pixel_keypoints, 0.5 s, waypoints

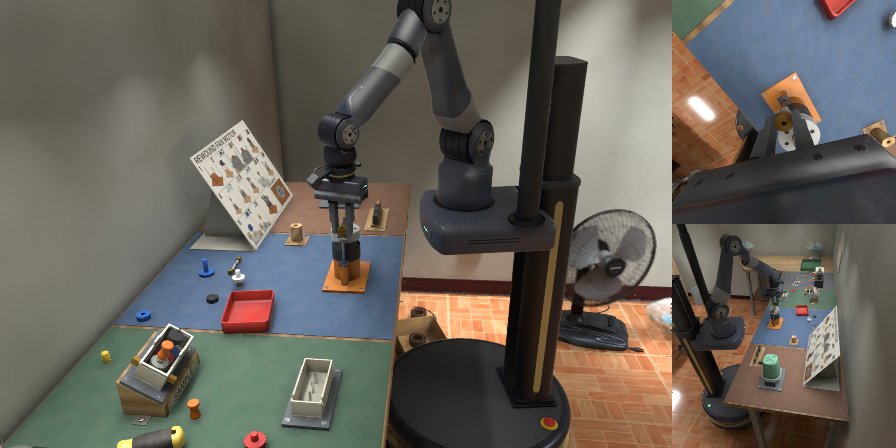R 15 9 1258, 4 91 40, -92 -13 38, 24. Base. Camera 668, -5 -91 -40

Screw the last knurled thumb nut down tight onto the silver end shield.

R503431501505509499505503502 B500500500
